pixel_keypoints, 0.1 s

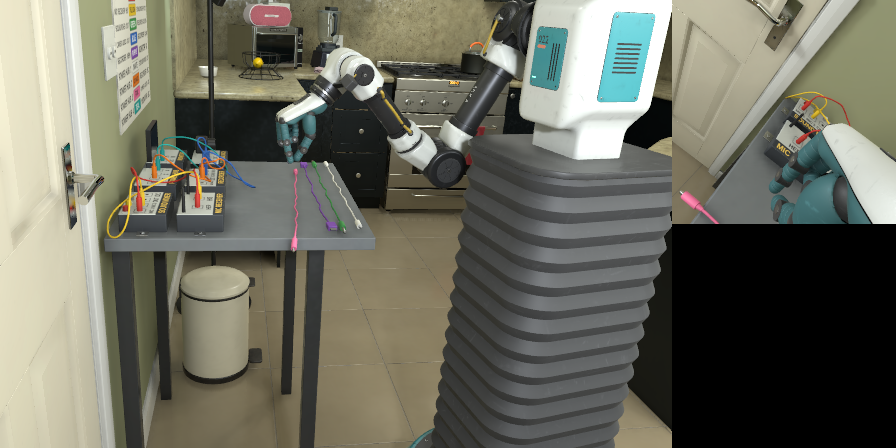R -92 -145 1306, -9 95 28, -96 -1 -27, 0, tips 13 38 121, 20 53 126, 6 44 64, -10 42 57, -22 41 52. Base. Camera 1338, 6 -94 -34

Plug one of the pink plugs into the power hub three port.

R460324507464409498450409497t501489502i498512501m500501507r500498506l500499506 B500500500
